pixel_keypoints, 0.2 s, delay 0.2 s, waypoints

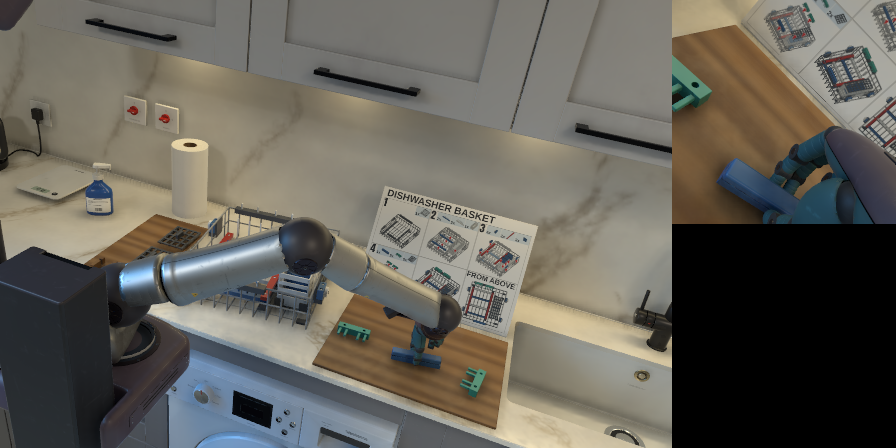R 190 308 1343, -13 88 46, 16 -44 88, 18, tips 15 30 125, 24 62 126, 7 62 126, -10 40 66, -21 39 60. Base. Camera 900, 13 -87 -47

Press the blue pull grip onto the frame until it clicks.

R590632499579697506580689494t502520493i498491497m499492496r500500497l500500498 B500500500
